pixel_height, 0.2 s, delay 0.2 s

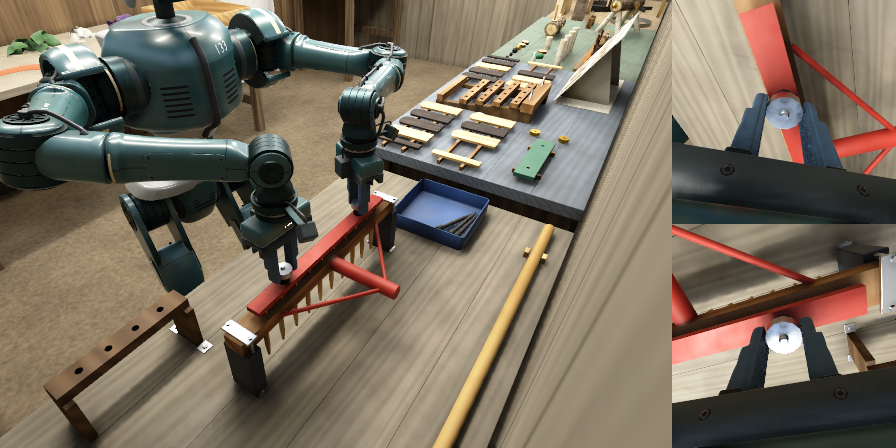R -93 505 528, 1 100 0, -62 0 -78, 31. L 43 506 724, 2 100 0, 44 0 -90, 31. Base. Camera 702, 0 61 79, 100 1 0

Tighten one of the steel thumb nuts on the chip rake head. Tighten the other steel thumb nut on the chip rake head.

R282268196500596500470 L358202195502596501470 B500500500
